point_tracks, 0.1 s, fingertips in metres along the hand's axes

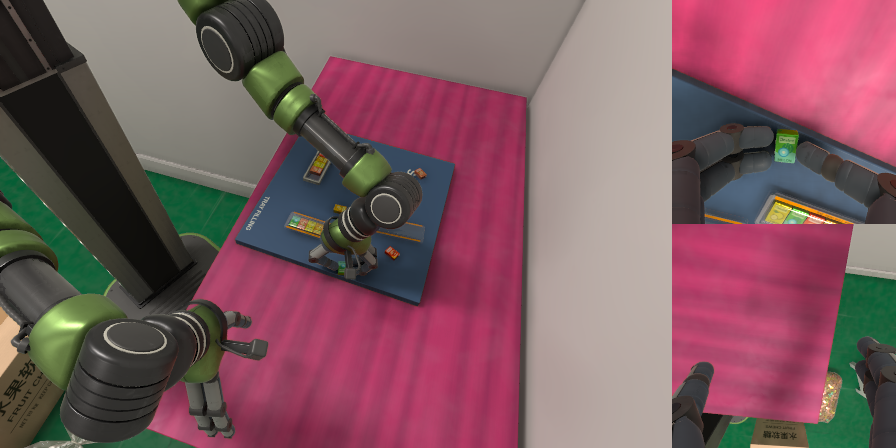R -146 207 542, 13 61 79, -8 80 -60, 126, tips 0 -75 146, 12 74 147, -12 74 147. L 15 91 783, -3 58 81, -100 -2 -2, 18, tips 0 18 129, 12 -17 130, -12 -17 131. Base. Camera 716, 4 -57 -82
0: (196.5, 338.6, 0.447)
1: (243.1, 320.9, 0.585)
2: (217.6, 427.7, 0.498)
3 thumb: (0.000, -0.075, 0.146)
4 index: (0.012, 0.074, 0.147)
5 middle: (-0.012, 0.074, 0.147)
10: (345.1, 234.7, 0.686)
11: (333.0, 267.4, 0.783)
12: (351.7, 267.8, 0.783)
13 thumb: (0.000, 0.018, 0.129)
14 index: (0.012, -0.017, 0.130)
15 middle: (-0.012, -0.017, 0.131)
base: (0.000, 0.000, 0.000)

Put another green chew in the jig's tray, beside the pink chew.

0: (196.7, 338.6, 0.447)
1: (243.1, 320.8, 0.585)
2: (217.6, 427.7, 0.498)
10: (345.2, 234.8, 0.686)
11: (335.2, 267.5, 0.783)
12: (349.6, 267.8, 0.783)
13 thumb: (0.000, 0.014, 0.129)
14 index: (0.012, -0.013, 0.130)
15 middle: (-0.012, -0.013, 0.131)
